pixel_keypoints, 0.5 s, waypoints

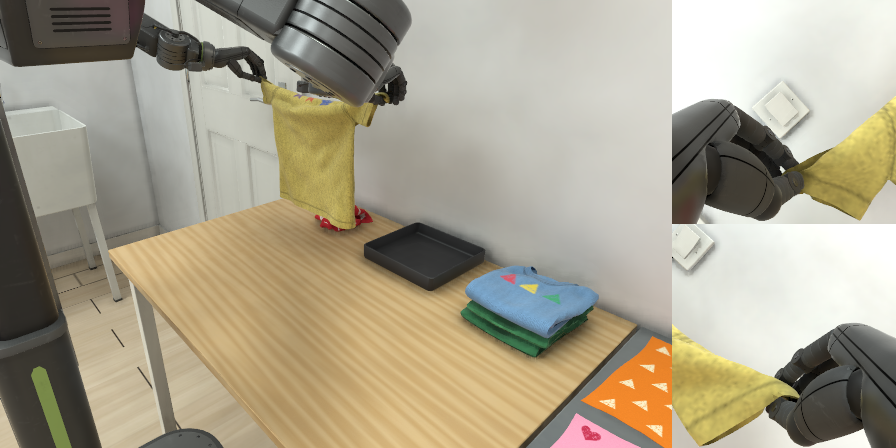R 86 -223 873, 35 47 81, 41 -86 32, 0, tips 15 40 101, 19 50 105, 3 48 104, -11 44 103, -23 46 92. L -188 -351 1158, 60 59 53, -71 70 1, 0, tips 16 -40 101, 17 -52 106, 3 -48 105, -11 -43 102, -24 -45 92. Base. Camera 1311, -1 -91 -42

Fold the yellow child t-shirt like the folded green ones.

R523251522541328519545317519t500514493i498485494m501497498r500500500l500500500 L387229518420292517426283517t500483491i499517493m500505497r500500500 B500500500
